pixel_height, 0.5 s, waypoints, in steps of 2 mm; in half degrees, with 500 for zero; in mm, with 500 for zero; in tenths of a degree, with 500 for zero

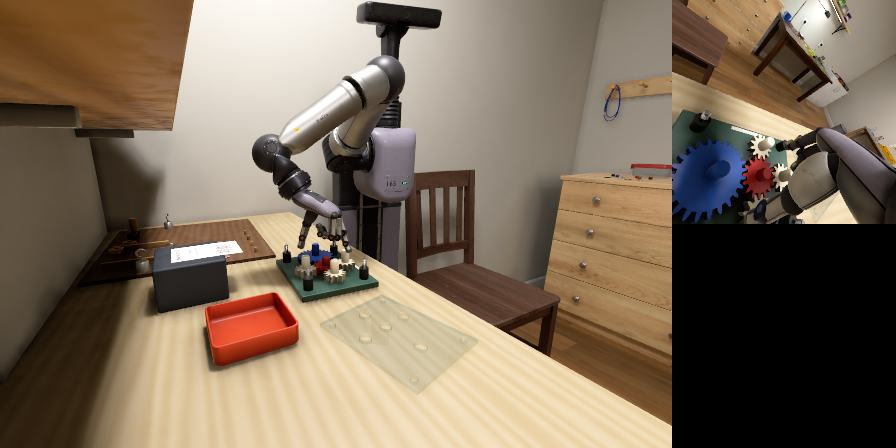R -21 193 575, 0 100 0, 97 0 -23, 59, tips 12 -10 103, 13 85 105, 5 37 63, -8 34 55. Base. Camera 1043, 0 25 97, 100 0 0

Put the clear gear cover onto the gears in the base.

R333246429500510500477t500518489i500487489m500500500r500500500
